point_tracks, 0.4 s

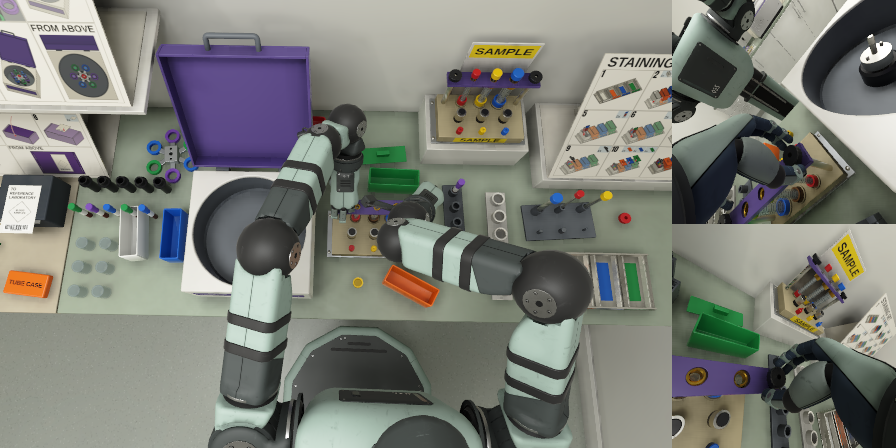R 173 -39 930, -1 26 97, 63 -75 20, 31, tips 13 17 105, 20 61 105, 5 62 105, -8 34 55. L 5 -43 930, -2 25 97, -1 -97 25, 31, tips 13 -17 105, 20 -62 106, 5 -61 105, -8 -34 55. Base. Camera 1036, 0 -25 -97
0: (427.9, 185.8, 0.814)
1: (408.7, 213.7, 0.924)
2: (423.0, 195.9, 0.935)
3: (0.013, 0.017, 0.105)
4: (0.020, 0.061, 0.105)
5: (0.005, 0.062, 0.105)
6: (-0.008, 0.034, 0.055)
10: (338.9, 184.0, 0.814)
11: (337.4, 191.6, 0.937)
12: (337.6, 214.6, 0.924)
13: (0.013, -0.017, 0.105)
14: (0.020, -0.062, 0.106)
15: (0.005, -0.061, 0.105)
16: (-0.008, -0.034, 0.055)
base: (0.000, 0.000, 0.000)

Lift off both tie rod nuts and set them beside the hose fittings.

0: (427.7, 185.1, 0.814)
1: (410.5, 211.3, 0.926)
2: (421.0, 197.2, 0.934)
3: (0.013, 0.024, 0.105)
4: (0.020, 0.054, 0.105)
5: (0.006, 0.056, 0.105)
6: (-0.008, 0.034, 0.056)
10: (339.0, 183.3, 0.815)
11: (337.1, 194.2, 0.935)
12: (337.9, 211.0, 0.926)
13: (0.013, -0.024, 0.105)
14: (0.020, -0.052, 0.106)
15: (0.005, -0.054, 0.105)
